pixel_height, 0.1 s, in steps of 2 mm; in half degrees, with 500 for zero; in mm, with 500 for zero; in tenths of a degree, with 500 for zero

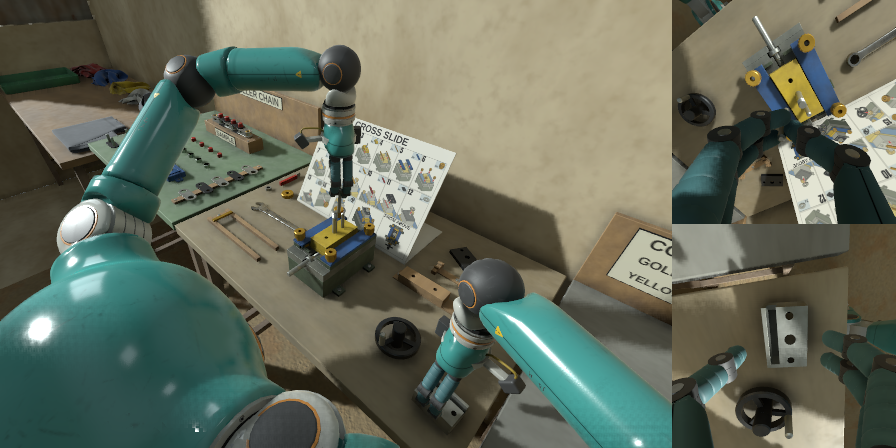R 191 541 278, 0 100 0, -76 0 -65, 70, tips 0 -45 145, 12 43 147, -12 43 147. L 10 372 607, 1 100 1, -20 0 98, 0, tips 0 8 145, 12 -2 146, -12 -9 147. Base. Camera 1453, 1 61 79, 100 -2 0

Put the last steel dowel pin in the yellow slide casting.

R447385456500500500501t500500500i500500500m500500500 L325197528499492501500t500496498i500501499m500506498 B500500500
